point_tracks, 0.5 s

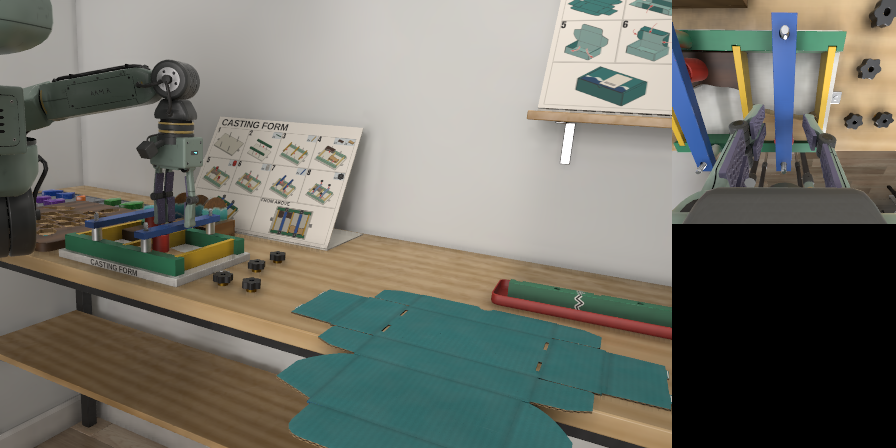R -298 -16 1036, -5 98 21, 89 14 -44, 49. Base. Camera 1173, 6 -97 -22
0: (175.6, 150.2, 1.011)
1: (162.4, 212.0, 1.051)
2: (190.2, 216.9, 1.021)
base: (0.000, 0.000, 0.000)

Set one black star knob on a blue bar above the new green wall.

0: (190.5, 131.3, 0.972)
1: (184.3, 195.2, 1.025)
2: (196.8, 201.8, 0.970)
